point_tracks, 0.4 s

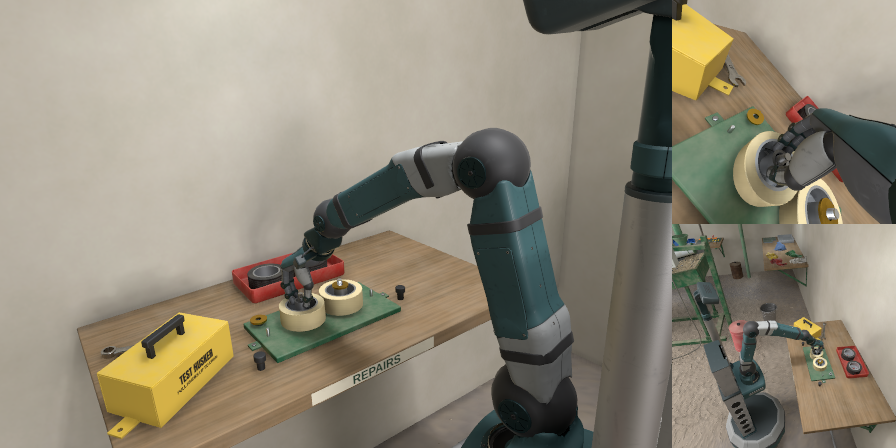R -78 165 1082, 7 94 34, -68 -20 70, 21, tips 15 27 124, 24 62 125, 6 65 125. Base. Camera 1434, -7 -94 -34
0: (293.5, 247.9, 1.042)
1: (305.1, 301.6, 1.067)
2: (293.1, 295.8, 1.097)
3: (0.015, 0.027, 0.124)
4: (0.024, 0.062, 0.125)
5: (0.006, 0.065, 0.125)
base: (0.000, 0.000, 0.000)

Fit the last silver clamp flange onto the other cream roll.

0: (293.6, 248.4, 1.042)
1: (305.5, 302.3, 1.067)
2: (292.7, 296.1, 1.098)
3: (0.015, 0.025, 0.124)
4: (0.024, 0.064, 0.125)
5: (0.006, 0.067, 0.125)
